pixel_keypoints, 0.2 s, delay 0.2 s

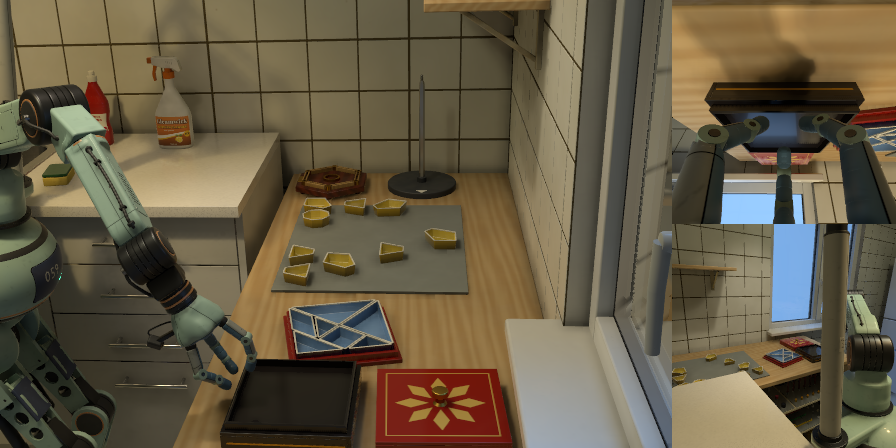R -174 253 1468, 54 80 27, 51 -57 65, 39, tips 0 -28 146, 24 14 146, -24 14 146. Base. Camera 876, -4 -92 -38

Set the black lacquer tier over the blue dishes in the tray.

R360639500390736501411701501t500500500i500500500m500500500 B478500499
